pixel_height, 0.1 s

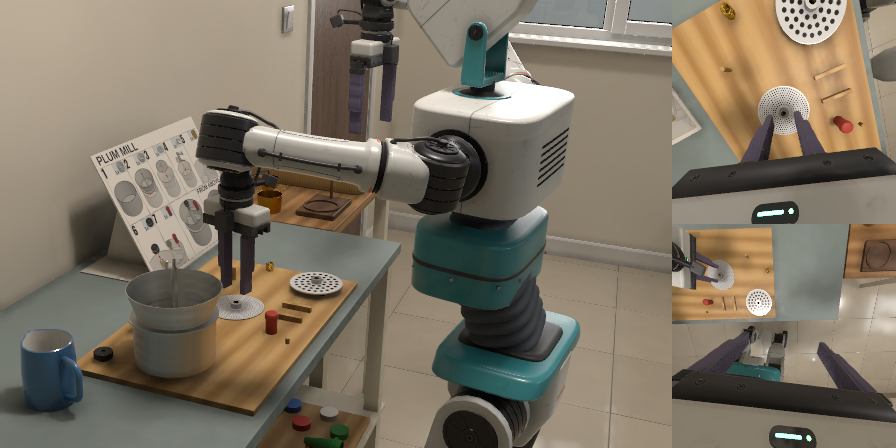R 90 383 1663, 0 100 0, 49 0 87, 128. L -163 674 1475, 0 100 0, 83 0 -56, 38. Base. Camera 738, 2 34 94, 100 -5 0

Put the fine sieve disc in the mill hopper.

R370120356 L235285059500500500500 B500500500
